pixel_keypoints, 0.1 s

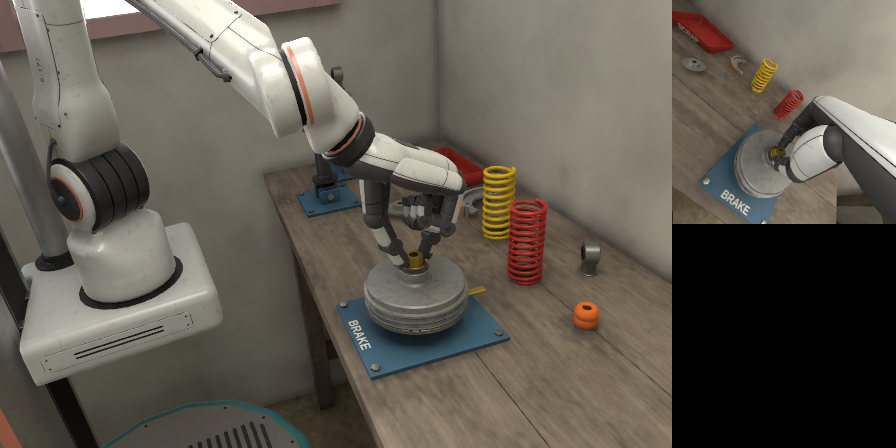R 105 36 718, 15 87 47, 90 -31 30, 6, tips 22 47 176, 22 85 178, 10 64 89, -14 61 79, -31 60 72. Base. Camera 497, -11 -88 -46

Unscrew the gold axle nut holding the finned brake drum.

R569417497572543497581532502t503515496i503485495m500500500r499500500l501500500 B500500500
